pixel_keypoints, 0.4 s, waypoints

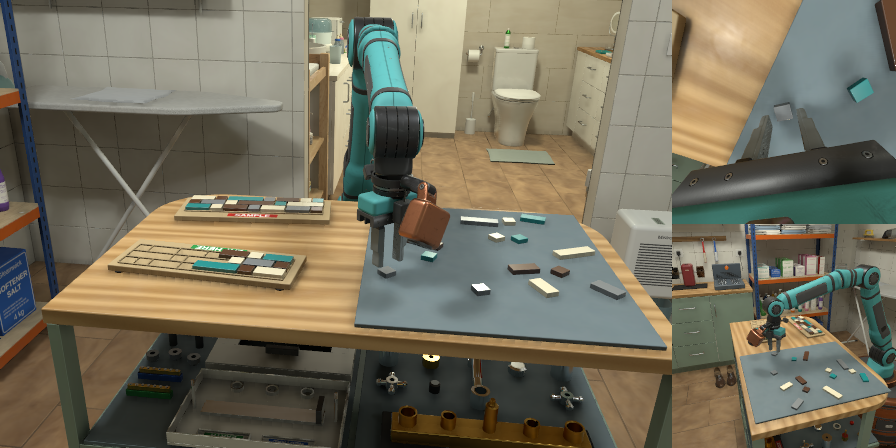R 92 57 1079, -2 93 37, 82 -20 54, 36. Camera 492, 2 -93 -37

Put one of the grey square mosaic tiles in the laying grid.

R553465507
